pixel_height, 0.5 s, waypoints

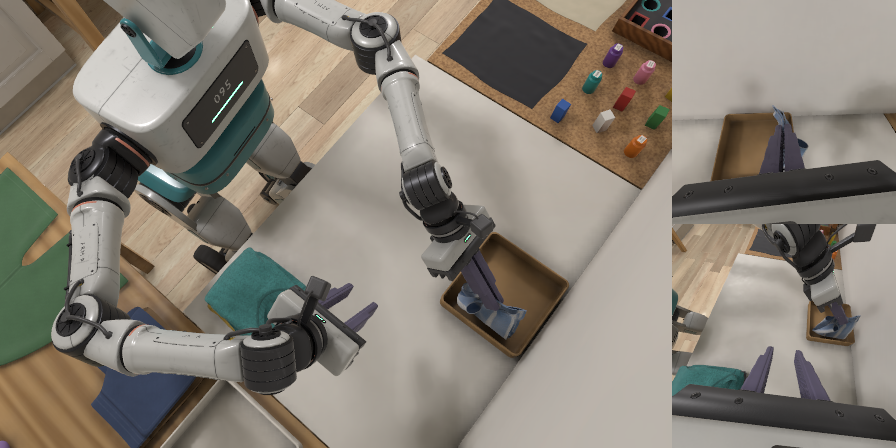R -50 852 184, 36 82 45, 77 1 -64, 39. L 180 940 200, 45 71 -54, -62 -19 -76, 4. Base. Camera 1065, -9 93 35, 100 10 0

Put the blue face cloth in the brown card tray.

R356300214498500500500 L493295103501500498499 B500500500
